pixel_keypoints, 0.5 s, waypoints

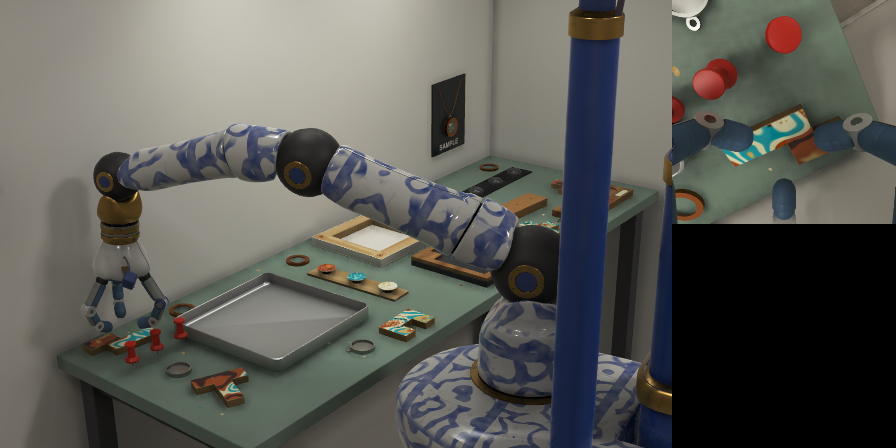R -342 163 1686, -4 94 34, -98 -10 17, 47, tips 0 -32 132, 27 16 133, -27 16 133. Base. Camera 804, -3 -93 -37

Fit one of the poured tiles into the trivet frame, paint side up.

R286574508309680507267672507t500500500i500500499m500500499 B500501500
